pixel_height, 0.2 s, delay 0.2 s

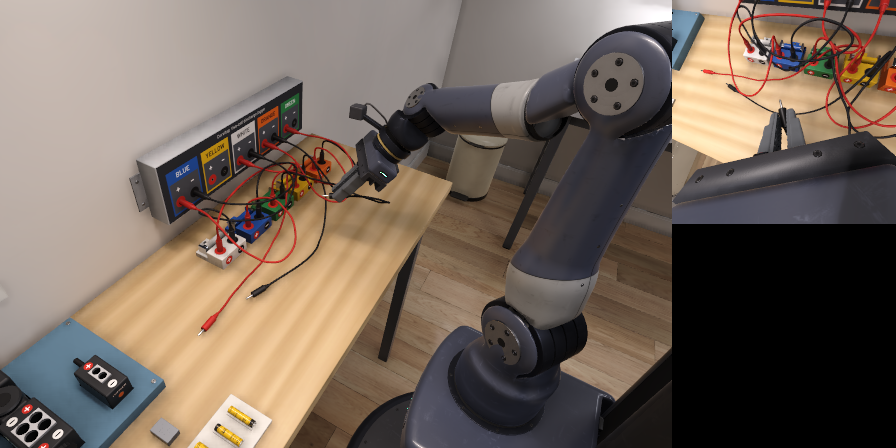R 41 492 658, -62 79 -2, -5 -1 100, 10. Base. Camera 625, 4 66 75, 100 -7 0

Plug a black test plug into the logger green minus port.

R348151165500519500490 B500500500
